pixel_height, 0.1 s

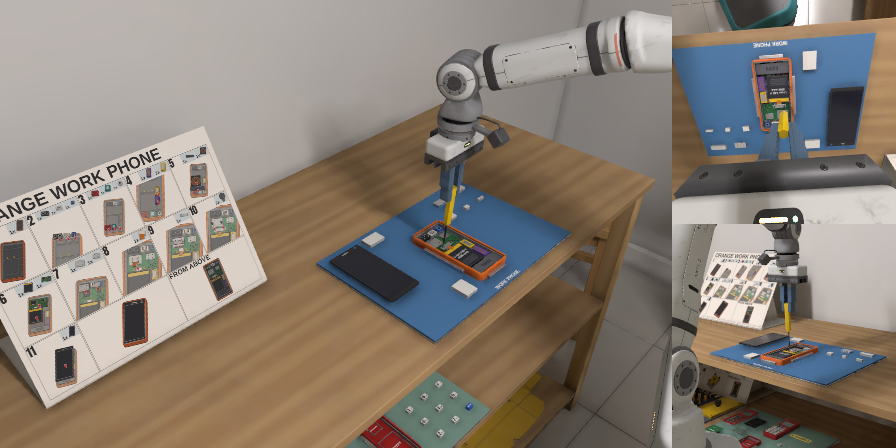R 206 628 993, 1 100 0, -70 1 -71, 13. Camera 775, 0 58 82, 100 0 0

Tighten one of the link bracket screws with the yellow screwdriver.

R449192145500500500494
